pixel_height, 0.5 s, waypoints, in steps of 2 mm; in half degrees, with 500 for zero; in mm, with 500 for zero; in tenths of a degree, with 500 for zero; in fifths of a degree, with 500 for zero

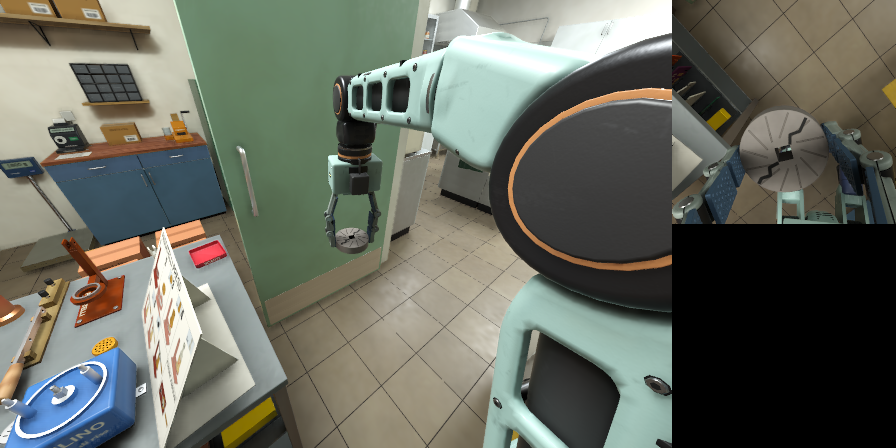R 37 310 424, 1 100 -1, 98 -1 17, 78. Base. Head 12 33. Camera 1467, 0 55 84, 100 0 0

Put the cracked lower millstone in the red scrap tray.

R351235579500500501491 B644474655
